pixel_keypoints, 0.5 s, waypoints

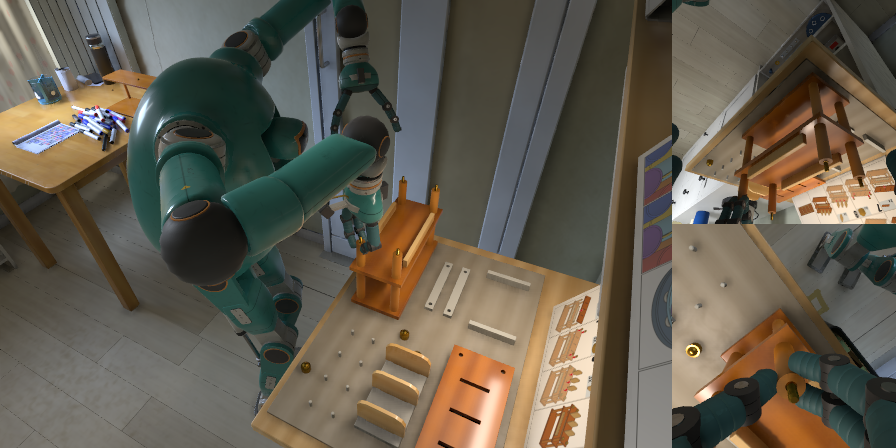R 49 37 825, 2 70 71, -46 -63 63, 6, tips 0 -11 144, 12 11 146, -12 12 146. L 68 -218 1007, 14 97 20, 99 -16 7, 126, tips 0 75 145, 12 -74 147, -12 -74 147. Base. Camera 753, -5 -75 -66

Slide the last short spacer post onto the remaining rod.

R526435469530518468520500477t500494501i500506500m500506500 L521279500558352500497366500 B500500500
